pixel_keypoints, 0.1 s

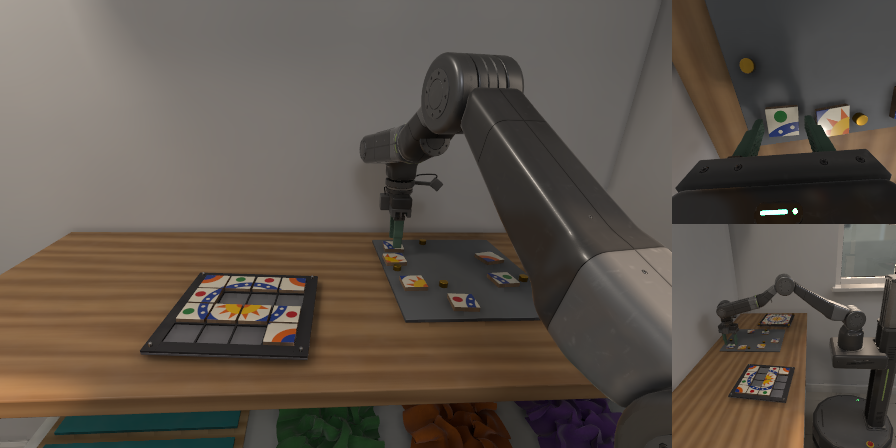R 149 36 935, -2 94 34, -1 34 -94, 57. Base. Camera 387, 3 -94 -34

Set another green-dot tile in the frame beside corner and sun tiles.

R560453502
